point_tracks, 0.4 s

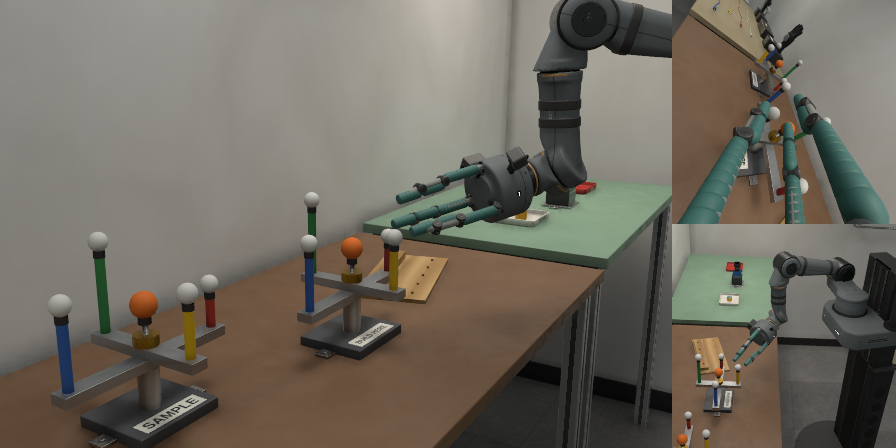R 108 -11 1082, -88 27 -39, -16 -94 -30, 44. Base. Camera 1253, 0 -97 -24
0: (472.4, 194.7, 1.128)
1: (410.1, 235.4, 1.091)
2: (404.7, 195.0, 1.072)
base: (0.000, 0.000, 0.000)

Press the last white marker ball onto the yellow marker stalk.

0: (486.1, 161.5, 1.126)
1: (424.2, 201.0, 1.089)
2: (419.1, 160.0, 1.070)
